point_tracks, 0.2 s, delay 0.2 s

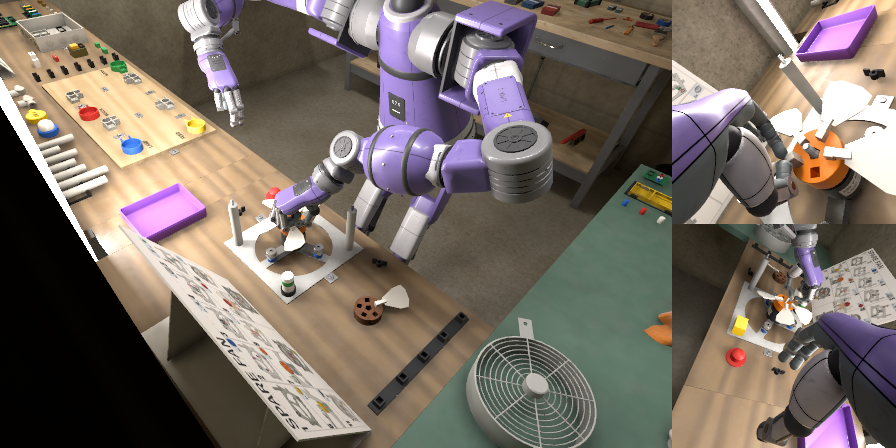R -256 -272 1028, -5 72 70, 47 63 -62, 70, tips 15 4 125, 24 89 125, 6 89 125, -10 40 66. L -93 12 897, -11 76 64, 97 -5 23, 0, tips 18 -35 107, 19 -55 108, 7 -44 66, -10 -42 59. Base. Camera 727, 4 -72 -70
0: (223.2, 63.4, 0.944)
1: (224.5, 103.3, 1.055)
2: (236.0, 120.4, 1.000)
3: (0.015, 0.004, 0.125)
4: (0.024, 0.089, 0.125)
5: (0.006, 0.089, 0.125)
6: (-0.010, 0.040, 0.066)
10: (293.9, 182.1, 0.820)
11: (295.9, 228.3, 0.899)
12: (286.5, 228.8, 0.894)
13: (0.018, -0.035, 0.107)
14: (0.019, -0.055, 0.108)
15: (0.007, -0.044, 0.066)
16: (-0.010, -0.042, 0.059)
base: (0.000, 0.000, 0.000)

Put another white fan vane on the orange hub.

0: (223.2, 63.5, 0.944)
1: (224.4, 103.3, 1.056)
2: (235.9, 120.5, 1.000)
5: (0.006, 0.090, 0.125)
6: (-0.010, 0.040, 0.065)
10: (293.9, 184.6, 0.826)
11: (296.0, 230.3, 0.905)
12: (286.7, 230.9, 0.900)
14: (0.019, -0.054, 0.108)
15: (0.007, -0.044, 0.067)
